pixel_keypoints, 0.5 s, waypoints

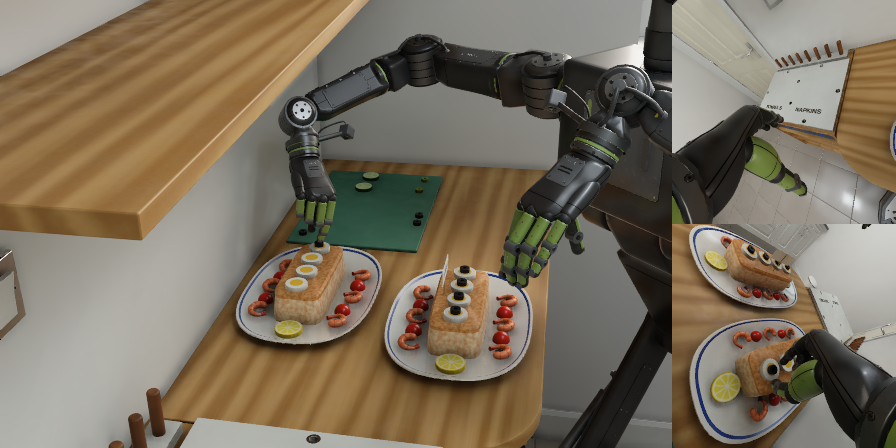R -38 12 1736, -11 93 36, 42 37 -83, 15, tips 16 26 124, 15 68 126, 6 43 74, -10 40 66, -22 39 60. L 263 43 1146, 4 90 43, 85 -26 46, 96, tips 15 12 123, 21 -106 124, 4 -106 125, -13 -107 122, -28 -104 102. Base. Camera 858, -4 -90 -43

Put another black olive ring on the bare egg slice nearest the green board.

R476390558469465562469477559t500500500i500500500m500500500r500500500l500500499 L711419500738531500670569500 B500500500
